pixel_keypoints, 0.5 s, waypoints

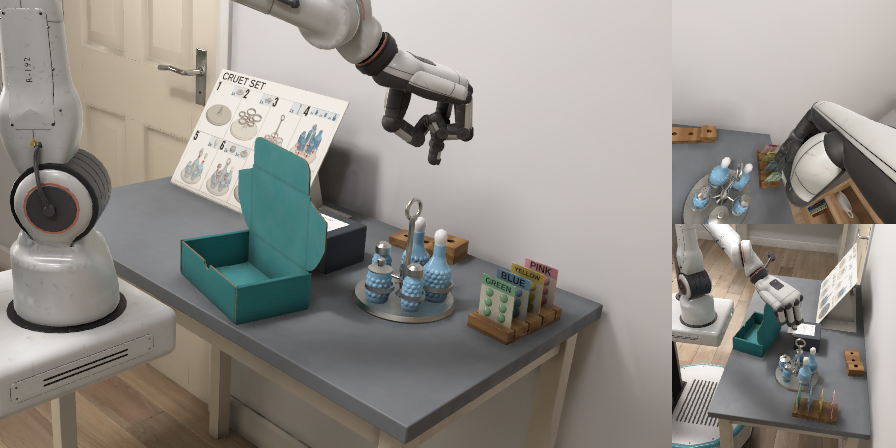R 154 -107 1222, 14 86 49, 95 -25 17, 0, tips 29 63 114, 25 67 177, 8 62 105, -14 57 94, -31 55 85. Base. Camera 1388, 8 -94 -35

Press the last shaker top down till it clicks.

R589346499590450505601443507t500500500i500501501m500500500r500500500l500500500 B500500500
